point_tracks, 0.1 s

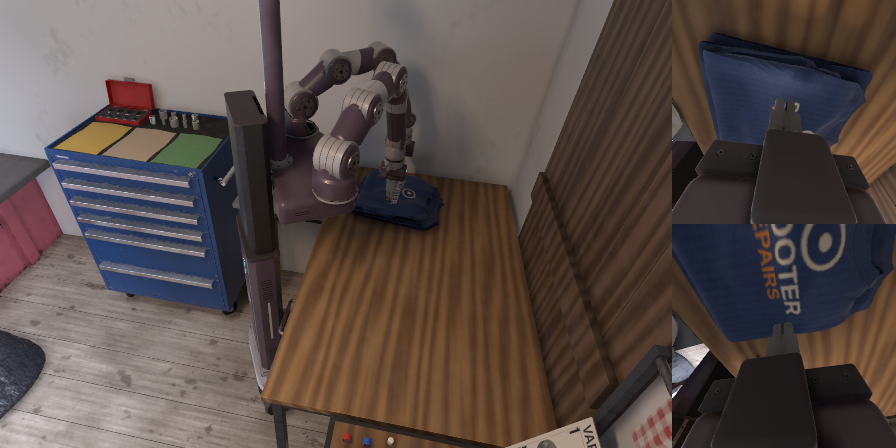R 206 -119 1628, -2 78 63, 96 20 -21, 3. L 263 -231 1767, -1 77 64, 96 19 -22, 3. Base. Camera 1865, 3 -77 -64
0: (392.4, 164.7, 1.552)
1: (386.1, 191.2, 1.630)
2: (392.0, 192.3, 1.626)
10: (401.6, 141.3, 1.690)
11: (401.2, 167.6, 1.764)
12: (395.8, 166.7, 1.769)
base: (0.000, 0.000, 0.000)

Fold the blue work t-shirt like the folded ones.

0: (382.6, 164.7, 1.570)
1: (376.1, 190.8, 1.649)
2: (382.8, 192.1, 1.643)
10: (392.0, 142.2, 1.704)
11: (391.9, 168.4, 1.778)
12: (385.7, 167.3, 1.783)
